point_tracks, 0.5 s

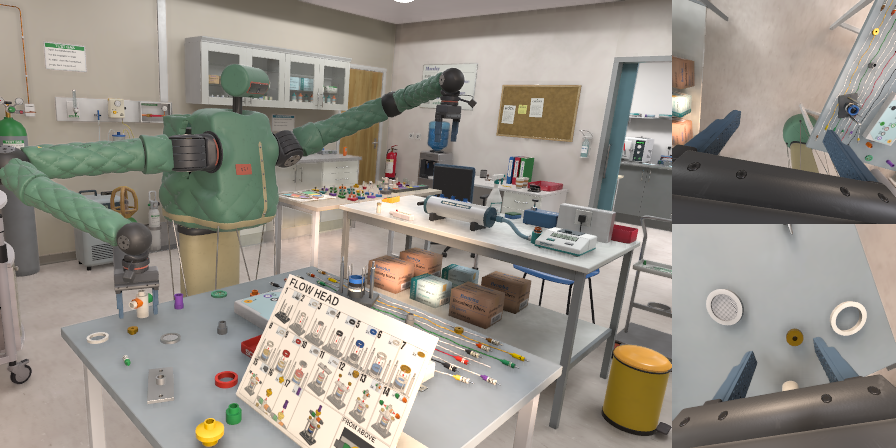R -546 241 1346, -5 97 24, -92 5 -39, 76. L 408 -317 1809, -5 97 24, -66 14 -74, 110. Base. Camera 642, 5 -97 -23
0: (135.3, 269.2, 1.318)
1: (156.0, 308.2, 1.365)
2: (118.5, 312.5, 1.327)
10: (448.3, 104.5, 1.781)
11: (436.0, 137.9, 1.761)
12: (453.2, 137.4, 1.857)
base: (0.000, 0.000, 0.000)

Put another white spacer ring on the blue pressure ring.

0: (94.9, 280.0, 1.277)
1: (117.2, 320.9, 1.319)
2: (77.8, 323.7, 1.291)
10: (448.4, 104.5, 1.781)
11: (436.0, 137.9, 1.761)
12: (453.3, 137.4, 1.857)
